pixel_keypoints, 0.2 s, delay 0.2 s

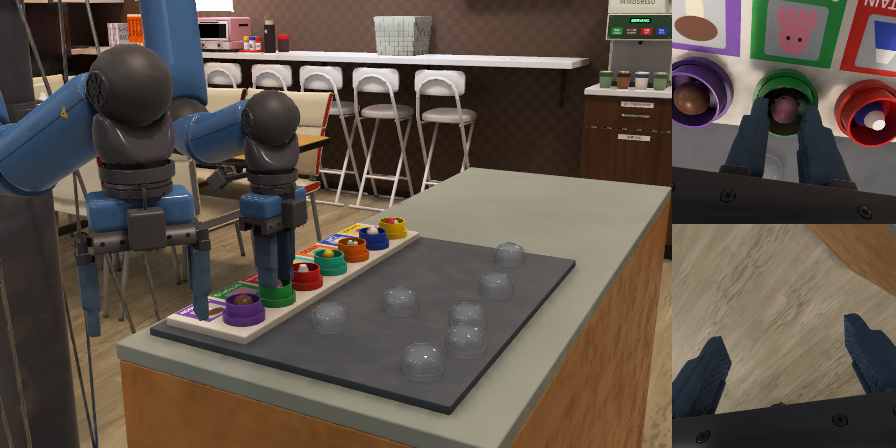R -187 88 753, 0 96 27, 93 -11 36, 94. L -86 72 1079, 1 96 27, 55 -23 80, 27. Base. Camera 1226, -1 -96 -27

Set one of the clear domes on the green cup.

L441448496460559509425583482
